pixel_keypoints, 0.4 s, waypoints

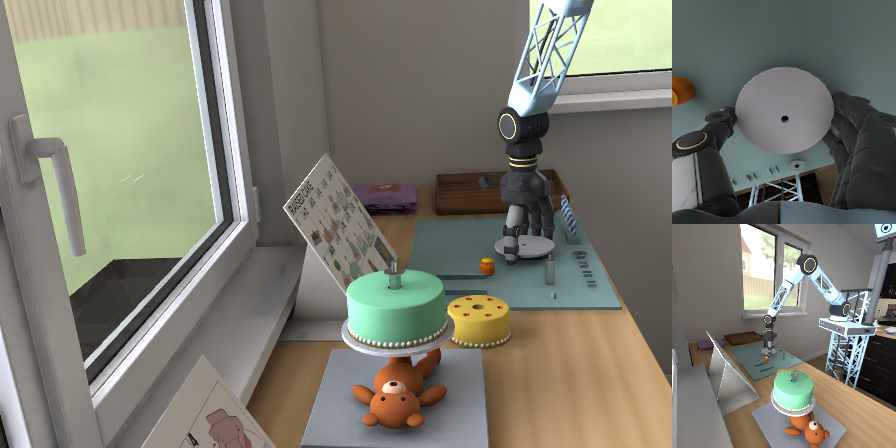R 428 43 1618, 10 94 34, 57 -33 75, 126, tips 0 -74 177, 30 70 179, 0 75 178, -30 70 179. Camera 1398, -9 -95 -31

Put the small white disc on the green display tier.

R676428461666521465689491460t500509501i500498500m500490501r500497500
